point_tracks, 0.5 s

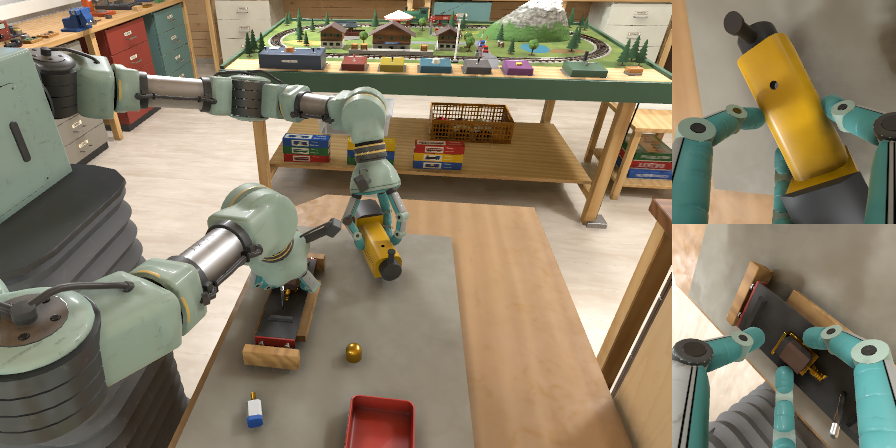R -76 86 789, 8 39 92, -10 92 -38, 40, tips 0 -28 147, 24 14 147, -24 14 147. L 90 27 882, 16 98 13, -97 18 -16, 51, tips 0 44 147, 21 -15 145, -27 -16 145. Base. Camera 574, -1 -84 -55
0: (276.4, 249.7, 0.679)
1: (292.7, 256.7, 0.801)
2: (287.8, 290.3, 0.778)
3: (0.000, -0.028, 0.147)
4: (0.024, 0.014, 0.147)
5: (-0.024, 0.014, 0.147)
10: (372.8, 174.9, 0.866)
11: (364.3, 240.9, 0.876)
12: (399.8, 233.9, 0.888)
13: (0.000, 0.044, 0.147)
14: (0.021, -0.015, 0.145)
15: (-0.027, -0.016, 0.145)
base: (0.000, 0.000, 0.000)

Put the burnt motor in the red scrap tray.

0: (276.5, 249.7, 0.679)
1: (291.7, 264.1, 0.795)
2: (289.0, 282.5, 0.783)
4: (0.006, 0.003, 0.142)
5: (-0.004, 0.003, 0.142)
10: (372.8, 174.7, 0.866)
11: (368.1, 239.9, 0.877)
12: (396.1, 234.5, 0.887)
13: (0.000, 0.022, 0.141)
14: (0.018, 0.002, 0.140)
15: (-0.025, -0.005, 0.142)
